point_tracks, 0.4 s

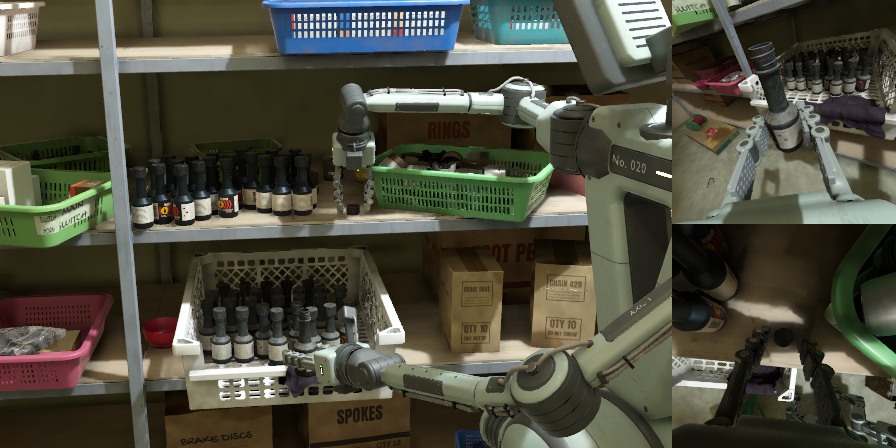R 37 -47 1801, 1 77 64, 100 -2 1, 42. L -61 230 1512, -54 2 84, 83 -17 53, 37. Camera 808, -2 -96 -27
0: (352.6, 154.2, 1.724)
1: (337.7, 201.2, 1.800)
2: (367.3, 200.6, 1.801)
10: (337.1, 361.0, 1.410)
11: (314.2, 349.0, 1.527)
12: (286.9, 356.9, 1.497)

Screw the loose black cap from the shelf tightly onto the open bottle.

0: (352.8, 154.4, 1.725)
1: (342.6, 201.3, 1.801)
2: (362.4, 200.9, 1.802)
10: (337.1, 360.9, 1.410)
11: (313.7, 349.0, 1.526)
12: (287.5, 356.5, 1.497)
